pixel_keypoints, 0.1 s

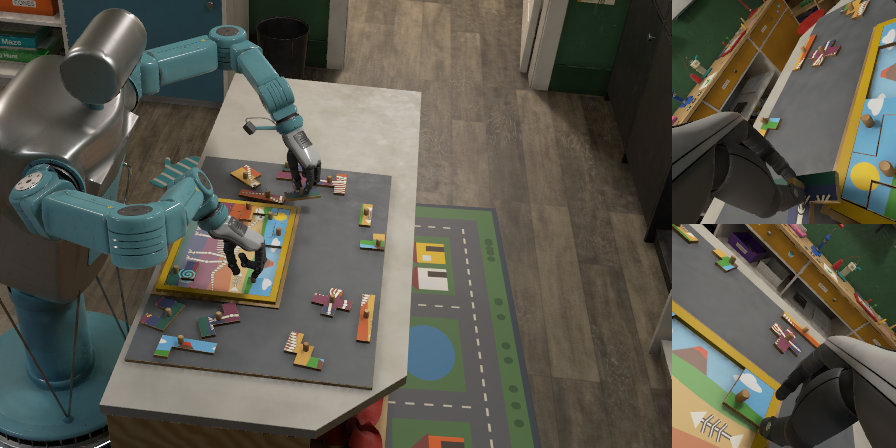R -186 97 1822, -5 80 60, 98 16 -13, 12, tips 15 27 125, 15 66 126, 7 43 73. L -77 -86 2051, -5 79 62, -76 -44 49, 0, tips 15 -36 125, 16 -58 126, 6 -44 68. Base. Camera 1271, 6 -79 -61

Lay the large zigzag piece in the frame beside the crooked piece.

R405506493396576491415573497t500500500i500501500m499500500 L446391484443454484445458485t500494499i501506498m500500500 B500500500
